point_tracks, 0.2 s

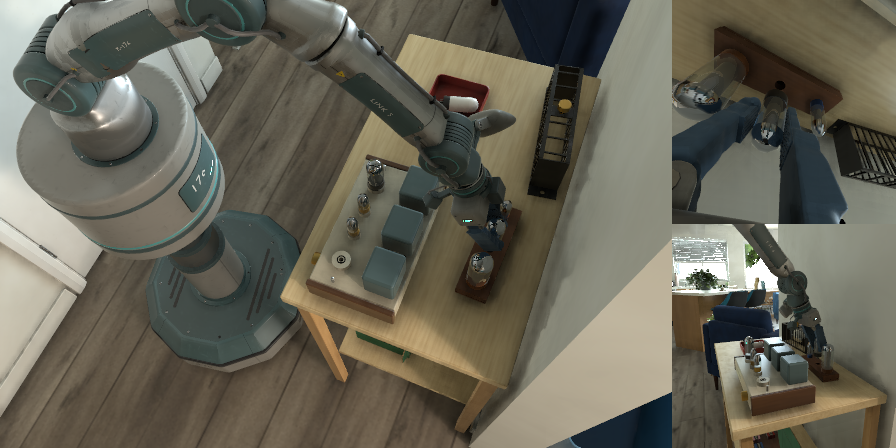R 289 3 1028, 50 49 71, 27 -87 41, 30. Camera 1038, -11 -44 -89
0: (473.6, 189.5, 0.942)
1: (493.4, 237.0, 1.018)
2: (497.6, 212.6, 1.038)

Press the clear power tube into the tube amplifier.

0: (473.9, 188.7, 0.939)
1: (494.9, 229.0, 1.021)
2: (496.6, 219.1, 1.029)
